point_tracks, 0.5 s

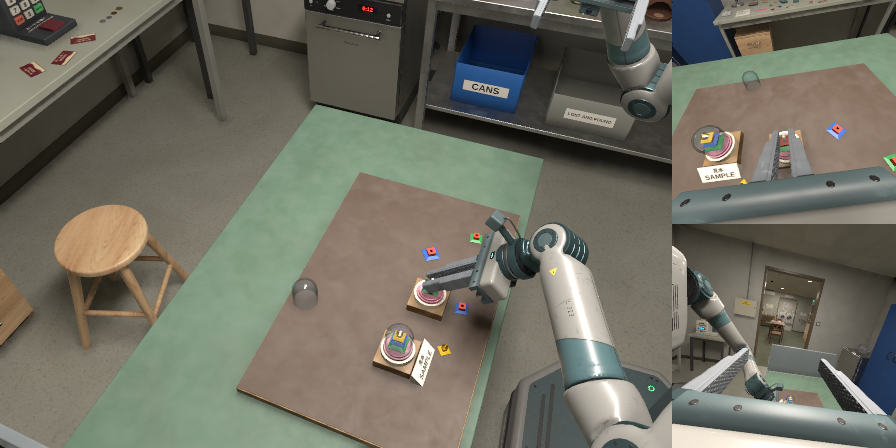R 383 -303 848, -45 72 -53, -89 -35 28, 128. L 186 110 1049, -64 27 72, 39 -69 61, 15. Camera 947, -2 -67 -74
0: (595.4, -9.2, 0.912)
1: (630.3, 40.6, 0.827)
2: (533.3, 16.7, 0.869)
10: (484.0, 267.1, 0.963)
11: (434.3, 273.4, 1.059)
12: (429.1, 287.3, 1.038)

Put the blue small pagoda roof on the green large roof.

0: (595.4, -9.2, 0.912)
1: (630.2, 40.6, 0.827)
2: (533.3, 16.7, 0.868)
10: (487.2, 262.9, 0.954)
11: (437.5, 267.5, 1.054)
12: (430.6, 286.6, 1.024)
